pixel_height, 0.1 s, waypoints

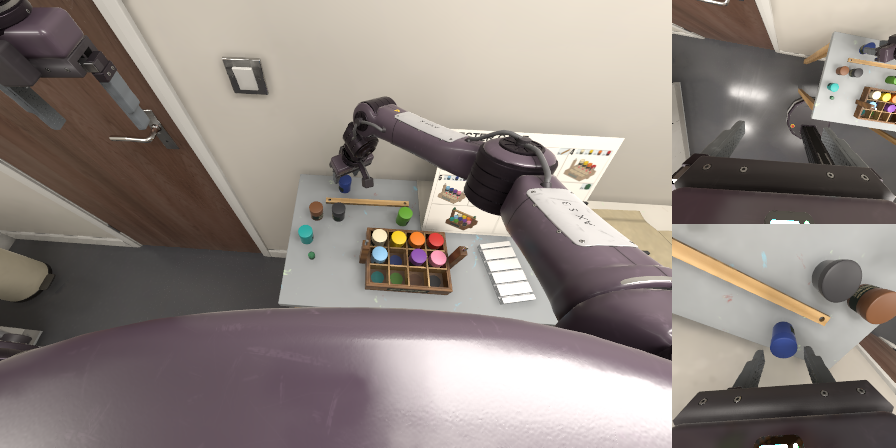R 31 656 515, -13 96 25, -89 0 -46, 56. L -332 256 300, 0 100 0, 100 0 0, 110. Base. Head 0 62. Camera 729, 0 89 47, 100 0 0

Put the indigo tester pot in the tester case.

R344177062500500499500 L095117472500500500500 B500500500 E500500
